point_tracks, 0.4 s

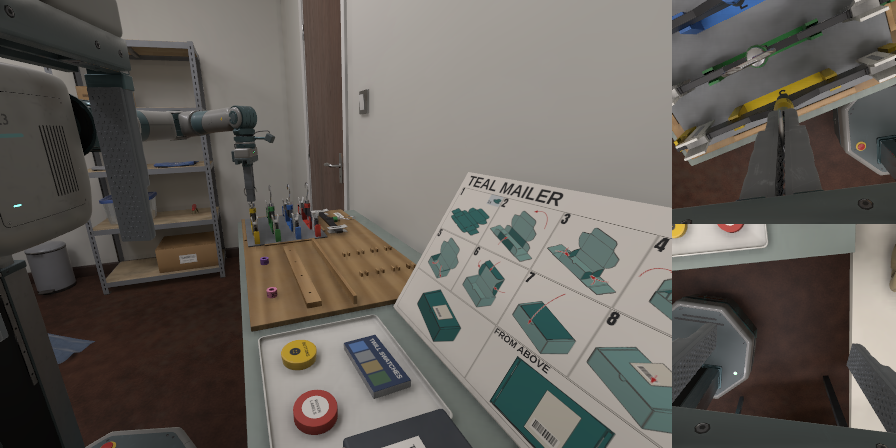R -164 22 203, 2 96 29, 6 29 -96, 128. L -288 -89 1084, 3 96 29, 3 29 -96, 3. Base. Camera 352, -3 -96 -29
0: (18.0, 46.6, 0.168)
1: (138.5, 223.5, 0.274)
2: (-51.2, 326.8, 0.132)
10: (246.4, 161.0, 1.049)
11: (249.4, 197.4, 1.073)
12: (250.9, 196.0, 1.095)
base: (0.000, 0.000, 0.000)

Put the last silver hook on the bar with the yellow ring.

0: (18.1, 46.8, 0.168)
1: (138.5, 223.7, 0.274)
2: (-51.3, 327.4, 0.132)
10: (246.2, 161.0, 1.049)
11: (244.6, 198.8, 1.054)
12: (255.5, 194.8, 1.113)
